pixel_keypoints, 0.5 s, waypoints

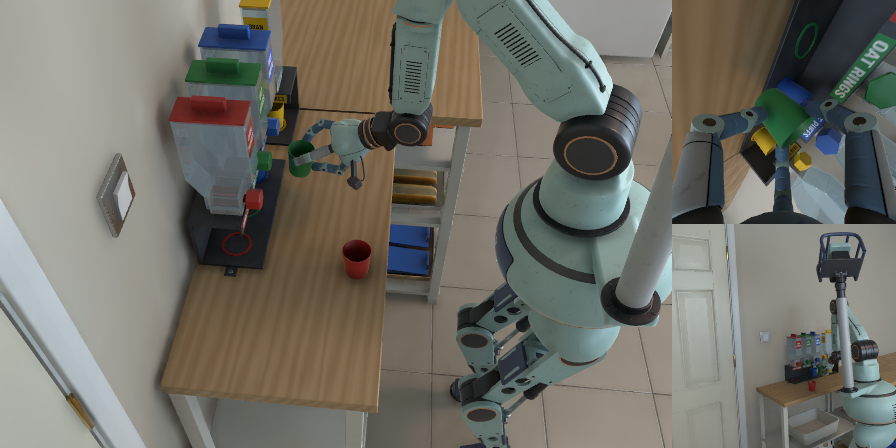R -58 -142 1378, -79 20 58, -56 -64 -52, 52, tips 0 -30 144, 33 16 146, -32 16 146. Base. Camera 1878, -1 -64 -76

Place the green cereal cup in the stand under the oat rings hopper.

R497417487457458478440432480t500500501i489498498m512499497 B500500500
